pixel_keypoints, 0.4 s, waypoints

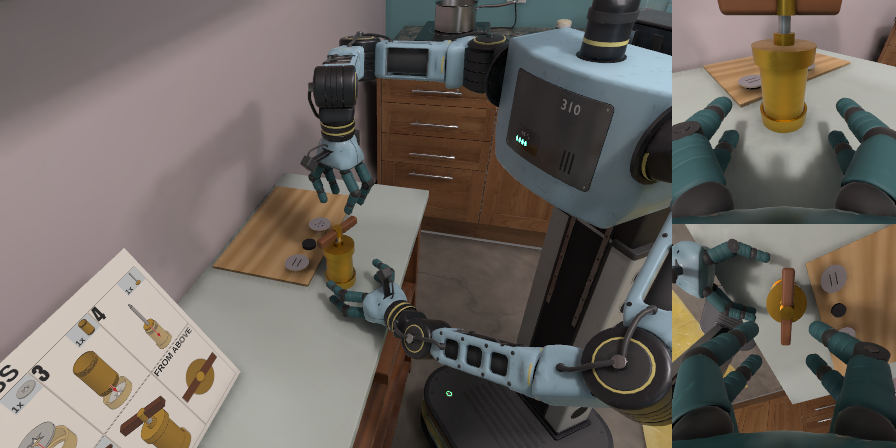R 11 -52 874, 5 79 61, -77 -36 53, 45, tips 19 -31 131, 19 31 131, -19 31 131, -19 -31 131. L 42 119 926, -51 -33 80, 85 -35 39, 96, tips 19 56 131, 19 -56 131, -19 -55 131, -19 55 131. Base. Camera 694, -6 -80 -60

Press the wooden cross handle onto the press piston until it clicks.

R507362495522453498498439494t500500500i500500500m500501500r500500500 L570639449554577454509611454t500500500i500500500m500500500r500500501 B500500501
